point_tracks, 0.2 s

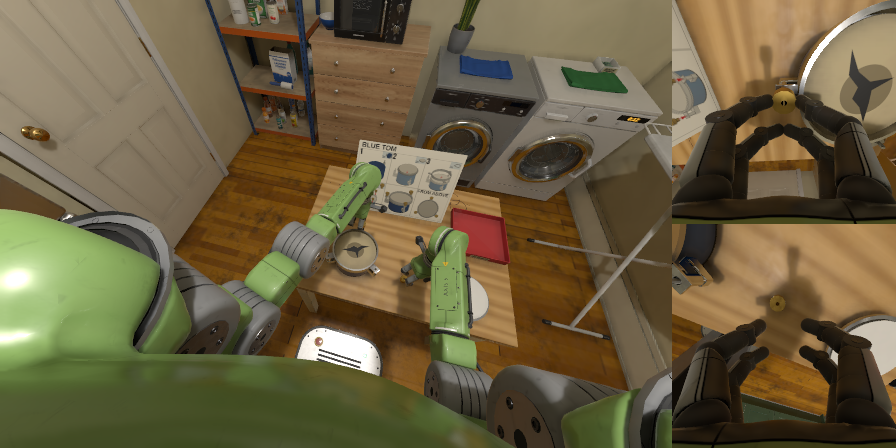R 276 179 766, 0 51 86, 97 -19 12, 37, tips 19 -27 146, 18 27 147, -18 26 147, -18 -27 147. L 86 -9 876, 0 51 86, -34 81 -48, 21, tips 19 18 147, 18 -19 147, -18 -7 143, -18 7 143. Base. Camera 1621, 0 -51 -86
0: (428.2, 262.8, 0.663)
1: (407.7, 277.3, 0.762)
2: (423.4, 273.6, 0.769)
3: (0.019, -0.027, 0.146)
4: (0.018, 0.027, 0.147)
5: (-0.018, 0.026, 0.147)
6: (-0.018, -0.027, 0.147)
10: (359.8, 202.6, 0.773)
11: (355.5, 225.1, 0.866)
12: (358.6, 216.6, 0.885)
13: (0.019, 0.018, 0.147)
14: (0.018, -0.019, 0.147)
15: (-0.018, -0.007, 0.143)
16: (-0.018, 0.007, 0.143)
base: (0.000, 0.000, 0.000)

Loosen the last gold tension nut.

0: (428.1, 262.7, 0.663)
1: (407.7, 277.2, 0.763)
2: (423.3, 273.5, 0.769)
5: (-0.018, 0.027, 0.147)
10: (359.6, 204.6, 0.768)
11: (357.5, 225.5, 0.864)
12: (356.2, 219.8, 0.878)
13: (0.019, 0.009, 0.144)
14: (0.018, -0.007, 0.143)
15: (-0.018, -0.008, 0.143)
16: (-0.018, 0.008, 0.143)
